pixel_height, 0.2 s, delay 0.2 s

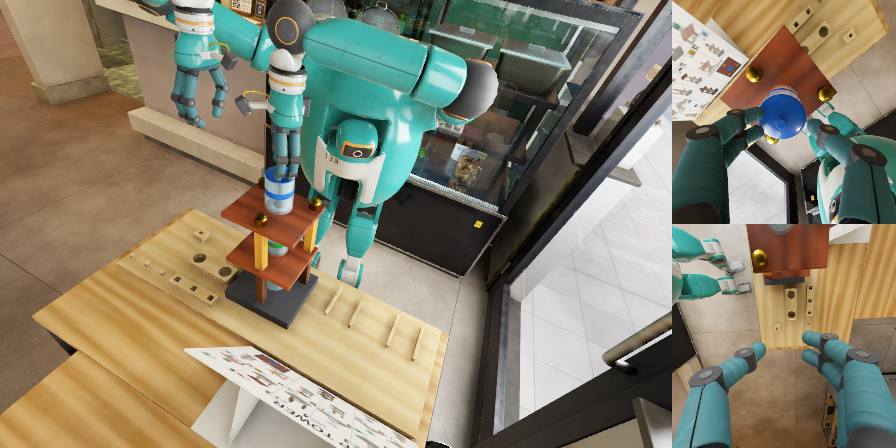R -217 294 609, 0 100 -3, -43 -2 -90, 39, tips 0 -29 146, 12 28 147, -12 28 147. L -57 338 531, -3 100 -3, -33 1 95, 48, tips 0 35 145, 12 -30 147, -12 -30 146. Base. Camera 751, 10 67 74, 99 -15 0

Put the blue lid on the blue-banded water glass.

R205113457500500500501t500500500i500500500m500500500 L291156434500500500513t500505500i500491500m500492500 B500500500
